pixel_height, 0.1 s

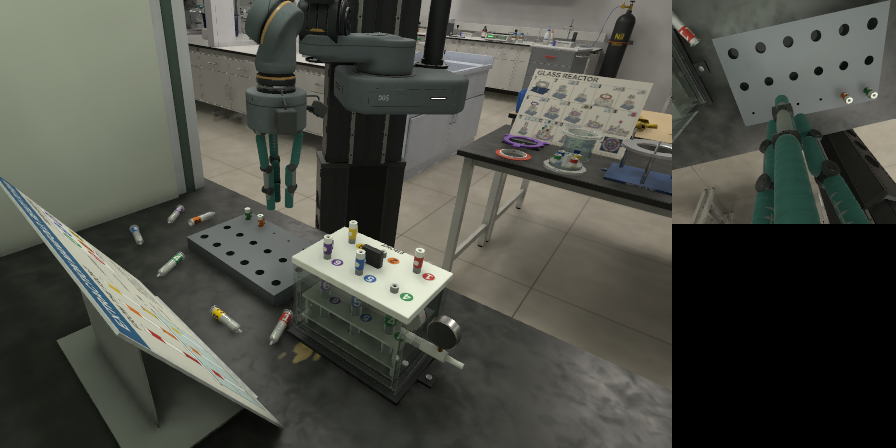R -92 332 693, 0 100 0, -99 0 17, 23. Camera 485, 2 48 88, 100 -5 0

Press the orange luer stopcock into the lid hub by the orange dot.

R270195138500501500500
